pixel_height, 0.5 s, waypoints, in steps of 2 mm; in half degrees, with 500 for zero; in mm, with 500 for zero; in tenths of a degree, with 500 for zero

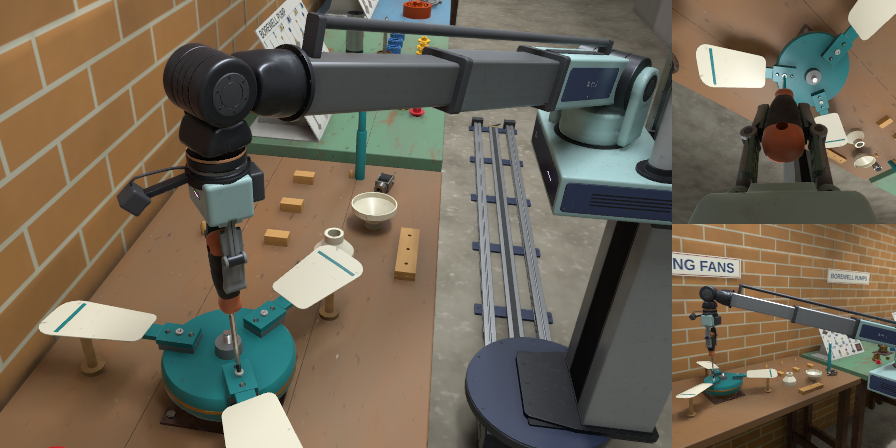R -121 444 586, 0 100 0, -48 0 88, 34. Base. Camera 1601, 1 54 84, 100 -2 0

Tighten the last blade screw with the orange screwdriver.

R225268578500604500491 B500500500
